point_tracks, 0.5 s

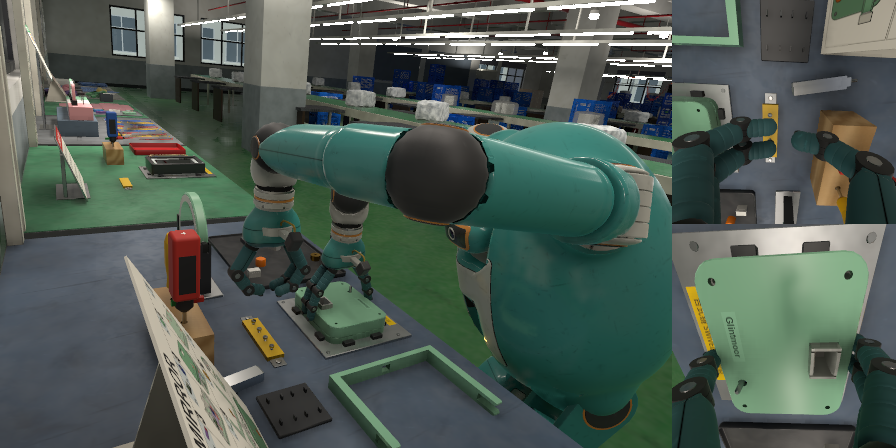R 6 159 927, -9 92 39, -85 13 -51, 126, tips 0 -74 146, 12 70 147, -12 70 147. L -108 112 730, -10 94 31, -86 7 -50, 13, tips 0 15 129, 12 -14 131, -12 -14 131. Base. Camera 483, 9 -94 -31
0: (343.6, 248.5, 0.880)
1: (367.2, 293.8, 0.964)
2: (305.9, 309.6, 0.890)
3: (0.000, -0.074, 0.146)
4: (0.012, 0.070, 0.147)
5: (-0.012, 0.070, 0.147)
10: (271.4, 222.0, 0.693)
11: (257.5, 294.6, 0.722)
12: (276.6, 291.6, 0.738)
13: (0.000, 0.015, 0.129)
14: (0.012, -0.014, 0.131)
15: (-0.012, -0.014, 0.131)
base: (0.000, 0.000, 0.000)

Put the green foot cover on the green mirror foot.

0: (343.7, 251.5, 0.882)
1: (363.9, 297.5, 0.962)
2: (309.0, 311.4, 0.896)
3: (0.000, -0.055, 0.151)
4: (0.012, 0.058, 0.151)
5: (-0.012, 0.056, 0.150)
10: (271.6, 221.6, 0.693)
11: (257.6, 294.2, 0.722)
12: (276.7, 291.2, 0.738)
14: (0.012, -0.015, 0.131)
